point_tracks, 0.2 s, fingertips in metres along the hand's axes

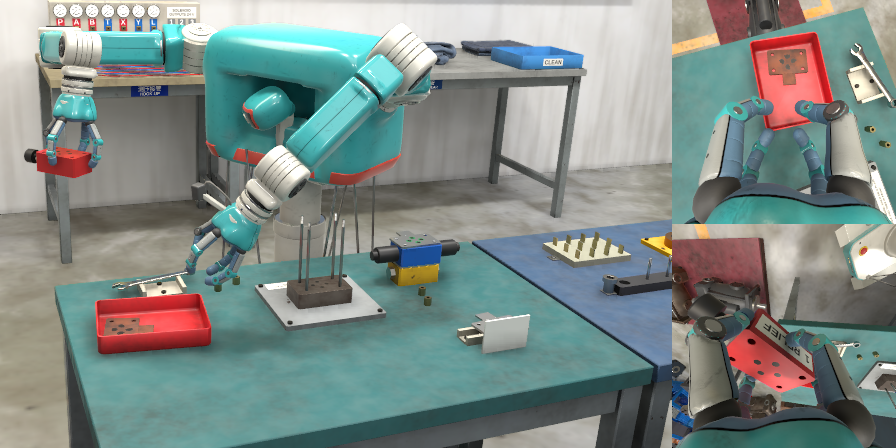R -523 -130 1733, -13 98 17, 92 18 -34, 84, tips 0 -49 123, 11 0 123, 0 48 122, -54 0 123. L -223 73 1466, -64 72 27, -59 -68 43, 37, tips 0 25 123, 25 0 123, 0 -25 123, -25 0 123. Base. Camera 707, 5 -94 -34
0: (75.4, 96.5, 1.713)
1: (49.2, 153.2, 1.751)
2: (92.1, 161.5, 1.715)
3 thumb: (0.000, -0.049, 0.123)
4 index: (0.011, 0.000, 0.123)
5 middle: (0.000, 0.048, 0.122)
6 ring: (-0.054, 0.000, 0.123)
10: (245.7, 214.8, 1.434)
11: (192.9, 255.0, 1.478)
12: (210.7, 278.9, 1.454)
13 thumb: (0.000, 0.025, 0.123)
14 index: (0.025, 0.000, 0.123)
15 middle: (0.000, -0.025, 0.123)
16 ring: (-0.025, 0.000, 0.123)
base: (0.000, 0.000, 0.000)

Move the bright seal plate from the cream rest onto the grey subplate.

0: (76.1, 95.7, 1.712)
1: (52.6, 153.0, 1.747)
2: (89.6, 160.1, 1.717)
3 thumb: (0.000, -0.012, 0.112)
4 index: (-0.028, 0.003, 0.088)
5 middle: (0.006, -0.006, 0.097)
6 ring: (-0.006, 0.006, 0.109)
10: (246.5, 214.7, 1.435)
11: (193.6, 254.9, 1.479)
12: (211.6, 278.8, 1.454)
15 middle: (0.000, -0.026, 0.124)
base: (-0.004, -0.005, 0.094)
